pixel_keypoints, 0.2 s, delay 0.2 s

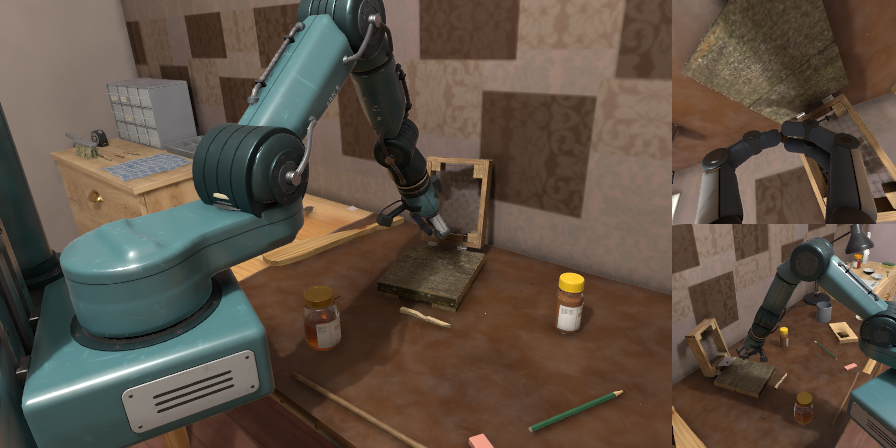R 191 17 937, 41 65 64, -42 -48 77, 1, tips 0 -10 108, 10 4 108, -10 6 109. Camera 515, -8 -91 -40

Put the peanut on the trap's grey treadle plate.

R594429551608486566603481558t500500499i500500500m500499499
